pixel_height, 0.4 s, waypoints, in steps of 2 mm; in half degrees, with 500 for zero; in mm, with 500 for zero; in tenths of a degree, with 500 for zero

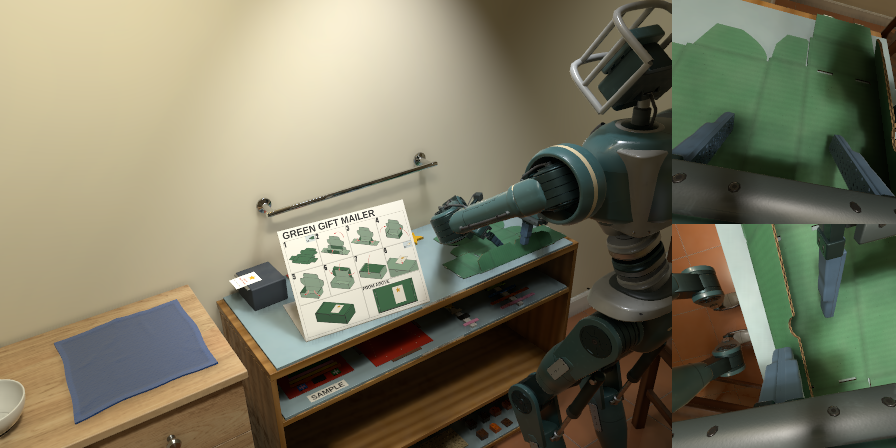R 531 949 1644, -13 99 -8, -49 0 87, 0. L 434 977 1728, 59 73 33, 49 0 -87, 109. Base. Camera 1765, -3 46 89, 100 7 0

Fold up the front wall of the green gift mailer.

R521243399501500500500 L487239390499501503501 B500500500
